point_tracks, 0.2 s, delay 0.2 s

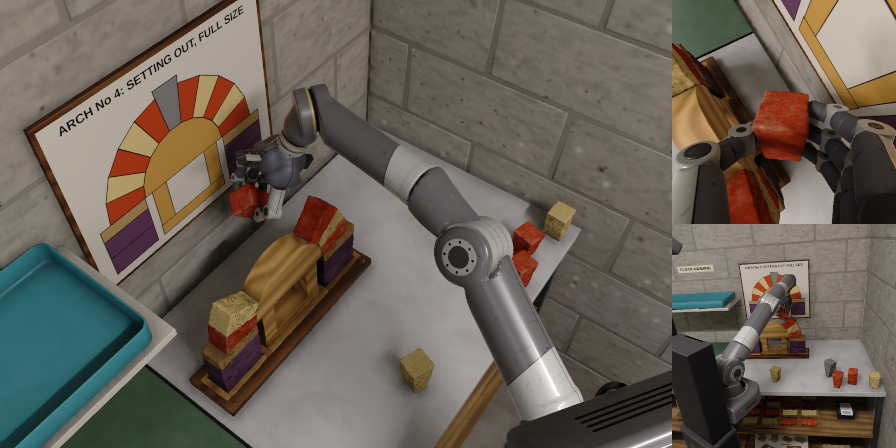R -171 -50 1422, -47 57 67, -30 -82 49, 47, tips 0 -36 175, 30 34 178, 0 34 178, -30 34 178. Base. Camera 1376, -1 -64 -77
0: (277.3, 163.4, 1.341)
1: (258.1, 212.2, 1.406)
2: (250.4, 186.8, 1.439)
3: (0.000, -0.036, 0.175)
4: (0.030, 0.034, 0.178)
5: (0.000, 0.034, 0.178)
6: (-0.030, 0.034, 0.178)
base: (0.000, 0.000, 0.000)

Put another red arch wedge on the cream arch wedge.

0: (253.9, 180.6, 1.262)
1: (246.0, 234.6, 1.326)
2: (233.1, 216.7, 1.351)
3: (0.000, -0.015, 0.169)
4: (0.030, 0.022, 0.176)
5: (0.000, 0.022, 0.176)
6: (-0.030, 0.022, 0.176)
